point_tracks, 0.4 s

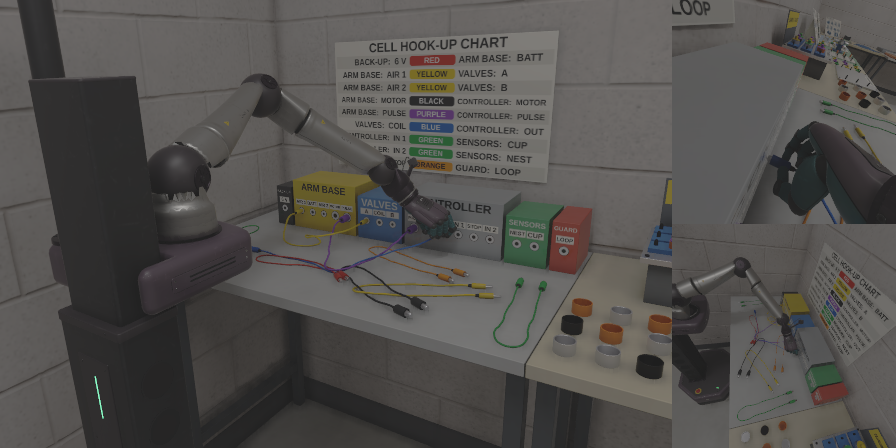R 269 35 1418, 25 79 56, 82 15 -56, 2, tips 17 34 107, 18 58 108, 6 45 63, -11 44 56, -22 42 50. Base. Camera 509, -4 -96 -29
0: (431.2, 199.2, 1.351)
1: (434.1, 235.9, 1.424)
2: (441.8, 237.2, 1.412)
3: (0.017, 0.034, 0.107)
4: (0.018, 0.058, 0.108)
5: (0.006, 0.045, 0.063)
6: (-0.011, 0.044, 0.056)
7: (-0.022, 0.042, 0.050)
base: (0.000, 0.000, 0.000)

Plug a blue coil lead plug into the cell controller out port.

0: (432.1, 197.2, 1.362)
1: (435.5, 233.7, 1.435)
2: (442.5, 235.0, 1.423)
3: (0.022, 0.057, 0.091)
4: (0.023, 0.038, 0.094)
6: (-0.011, 0.044, 0.055)
7: (-0.022, 0.042, 0.051)
